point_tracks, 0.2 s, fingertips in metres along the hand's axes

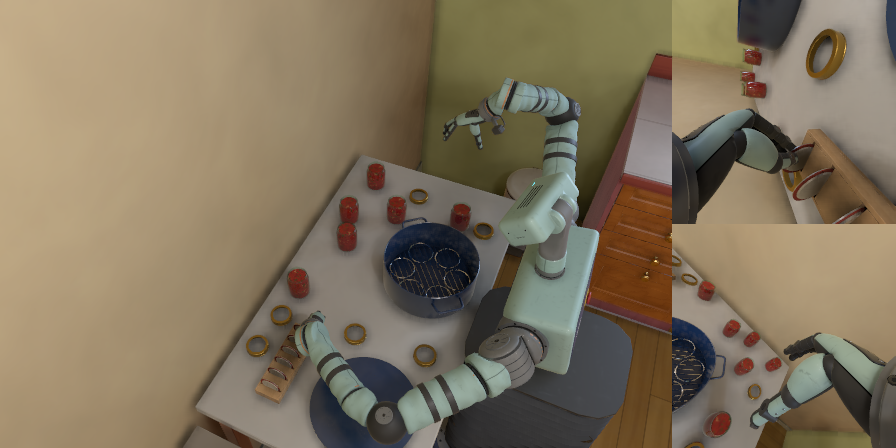R 351 -228 1604, 4 65 76, -90 -31 32, 81, tips 13 -10 103, 18 89 104, 3 89 105. L -82 298 1653, -43 40 81, -44 69 -57, 0, tips 13 -32 104, 18 -44 106, 3 -45 105. Base. Camera 2345, -4 -65 -76
0: (467.6, 105.8, 1.513)
1: (479.6, 145.5, 1.588)
2: (444.5, 135.7, 1.620)
3 thumb: (0.013, -0.010, 0.103)
4 index: (0.018, 0.089, 0.104)
5 middle: (0.003, 0.089, 0.105)
10: (323.8, 316.3, 1.555)
11: (304.8, 330.3, 1.647)
12: (308.1, 324.7, 1.658)
13 thumb: (0.013, -0.032, 0.104)
14 index: (0.018, -0.044, 0.106)
15 middle: (0.003, -0.045, 0.105)
base: (0.000, 0.000, 0.000)

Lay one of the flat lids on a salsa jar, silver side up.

0: (460.8, 103.3, 1.524)
1: (472.9, 142.4, 1.601)
2: (438.6, 133.6, 1.631)
3 thumb: (0.013, -0.004, 0.104)
4 index: (0.018, 0.085, 0.105)
5 middle: (0.003, 0.087, 0.105)
10: (323.3, 315.2, 1.551)
11: (304.3, 329.2, 1.643)
12: (307.6, 323.6, 1.654)
13 thumb: (0.014, -0.038, 0.103)
14 index: (0.018, -0.039, 0.104)
15 middle: (0.003, -0.042, 0.105)
